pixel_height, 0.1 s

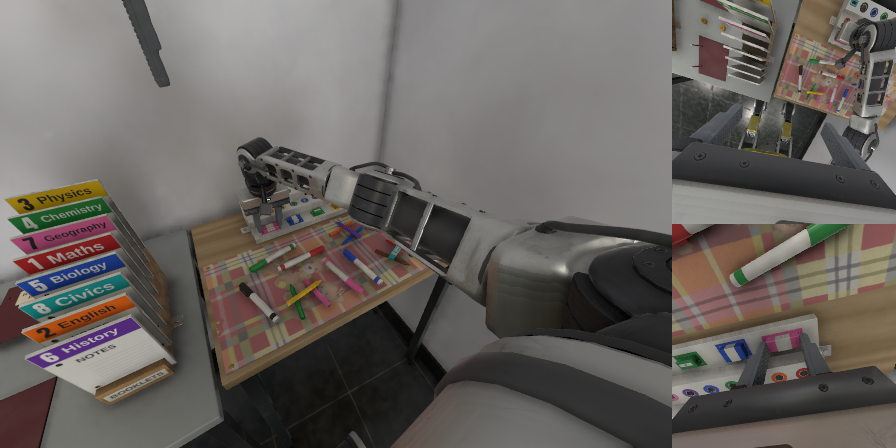R -179 429 511, -7 99 12, -87 0 -50, 43. L -220 41 241, 0 100 0, 81 0 58, 110. Base. Head -36 40. Camera 460, 0 64 77, 100 0 0

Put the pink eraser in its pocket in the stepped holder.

R268223031500500500511 B500500500 E500499
